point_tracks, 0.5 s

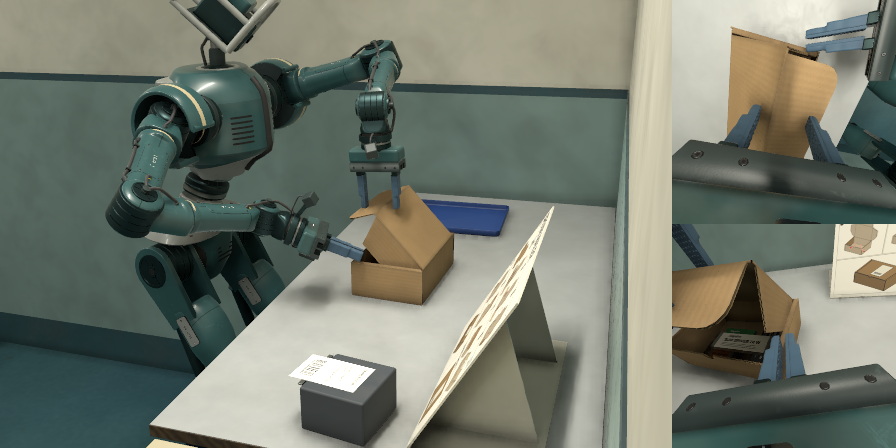R 43 62 1621, 93 36 6, -6 31 -95, 6. L 96 -47 1673, 9 95 30, -92 -3 39, 61. Base. Camera 699, -3 -94 -33
0: (302.0, 232.2, 1.614)
1: (355.8, 250.5, 1.633)
2: (355.4, 254.9, 1.608)
10: (375.3, 147.0, 1.638)
11: (362.0, 201.0, 1.689)
12: (397.3, 201.9, 1.658)
base: (0.000, 0.000, 0.000)

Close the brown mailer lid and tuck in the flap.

0: (308.1, 237.3, 1.596)
1: (357.3, 258.2, 1.641)
2: (359.4, 263.1, 1.615)
10: (375.3, 147.3, 1.638)
11: (362.0, 201.3, 1.689)
12: (397.4, 202.1, 1.658)
